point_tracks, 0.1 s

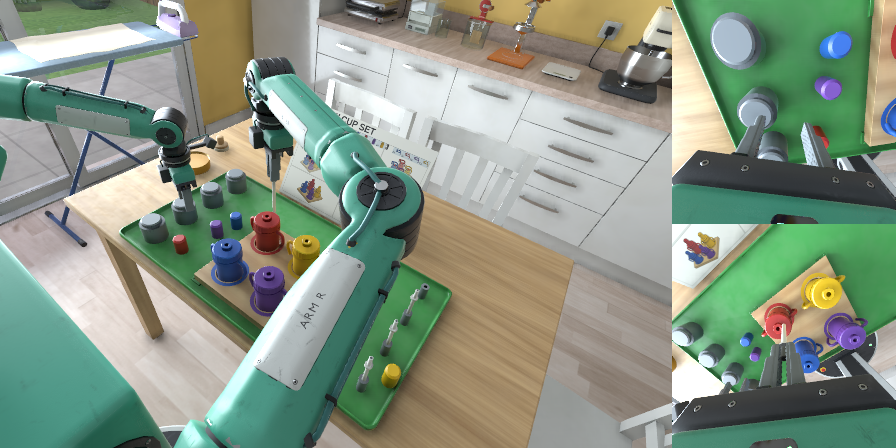R -140 -113 792, -10 74 67, 48 62 -62, 7. L -394 -62 935, -10 74 67, 55 60 -58, 48. Base. Camera 721, 10 -73 -67
0: (271.2, 122.5, 0.712)
1: (270.1, 169.1, 0.801)
2: (274.6, 175.6, 0.784)
10: (176.0, 160.3, 0.855)
11: (189.2, 206.8, 0.915)
12: (181.3, 192.3, 0.955)
base: (0.000, 0.000, 0.000)

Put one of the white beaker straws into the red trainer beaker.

0: (262.0, 126.3, 0.723)
1: (262.4, 172.6, 0.810)
2: (265.5, 177.4, 0.798)
10: (176.2, 160.3, 0.855)
11: (189.4, 206.8, 0.915)
12: (181.6, 192.2, 0.955)
